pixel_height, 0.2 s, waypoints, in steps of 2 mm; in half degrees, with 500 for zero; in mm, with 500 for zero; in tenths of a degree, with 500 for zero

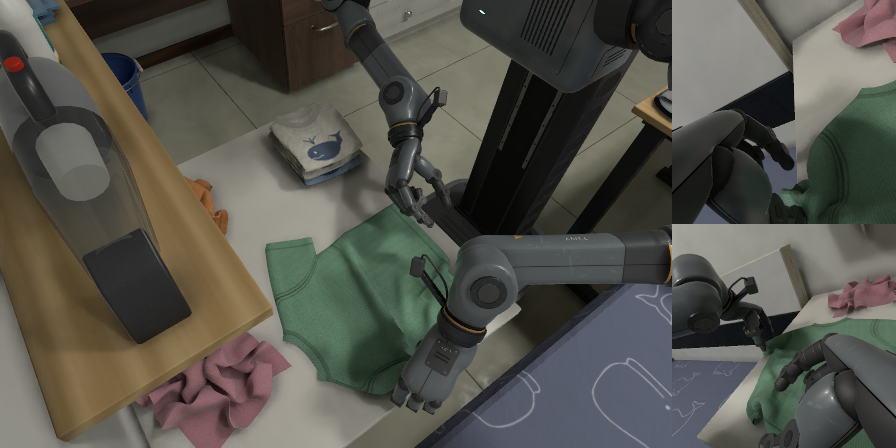R 176 671 500, 61 52 -60, -70 0 -72, 27, tips 17 16 123, 26 76 125, 6 44 75, -13 40 67. L 121 726 209, 0 100 1, 54 -1 84, 22, tips 16 -20 124, 26 -72 125, 6 -44 75, -13 -40 66. Base. Camera 1496, 0 82 57, 100 0 0

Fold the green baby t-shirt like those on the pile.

R433210412500500500501t500501500i500499500m500500500r500500500 L414385385500500500504t500503500i500496500m500500500r500500500
